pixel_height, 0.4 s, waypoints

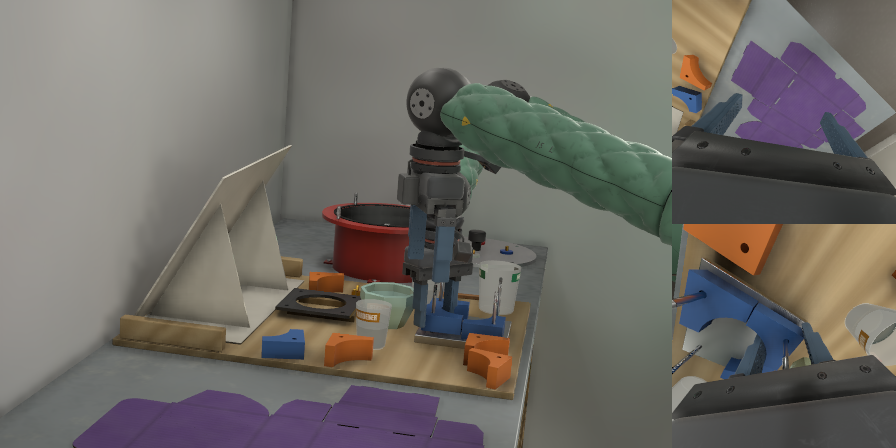R 197 523 1785, 1 100 0, -84 1 -54, 49. L 143 342 1427, 0 100 0, 19 0 -98, 110. Base. Camera 576, 1 21 98, 100 -7 0

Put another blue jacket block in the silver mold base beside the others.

R433319047500500500490 L427260234500500500500 B500500500
